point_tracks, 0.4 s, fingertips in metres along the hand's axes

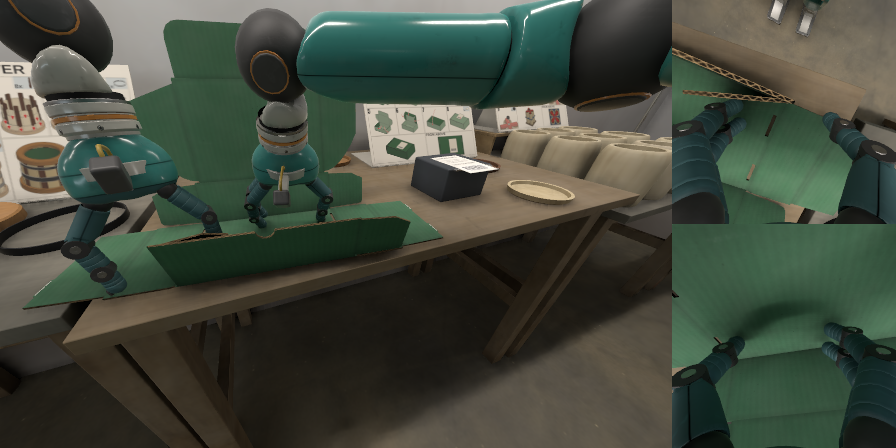R -80 -16 401, -10 60 79, -99 4 -15, 86, tips 0 -53 146, 12 51 146, -12 50 146. L -209 48 278, 11 91 40, -82 31 -48, 86, tips 0 52 146, 12 -52 147, -12 -50 147. Base. Head -15 31. Camera 994, 0 -86 -51
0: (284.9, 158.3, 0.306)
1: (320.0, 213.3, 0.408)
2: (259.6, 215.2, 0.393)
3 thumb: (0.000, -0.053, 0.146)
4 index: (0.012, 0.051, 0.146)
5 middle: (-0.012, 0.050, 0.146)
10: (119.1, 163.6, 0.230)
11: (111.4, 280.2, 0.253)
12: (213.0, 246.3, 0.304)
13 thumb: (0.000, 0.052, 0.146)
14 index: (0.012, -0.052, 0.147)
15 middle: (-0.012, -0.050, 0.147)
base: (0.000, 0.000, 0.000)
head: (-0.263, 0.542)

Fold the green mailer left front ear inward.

0: (286.3, 164.6, 0.312)
1: (316.2, 217.6, 0.413)
2: (265.4, 219.3, 0.399)
3 thumb: (0.000, -0.046, 0.146)
4 index: (0.012, 0.048, 0.147)
5 middle: (-0.012, 0.051, 0.146)
10: (118.5, 163.0, 0.232)
11: (110.8, 278.9, 0.255)
12: (212.1, 245.4, 0.306)
14 index: (0.012, -0.052, 0.146)
head: (-0.261, 0.542)
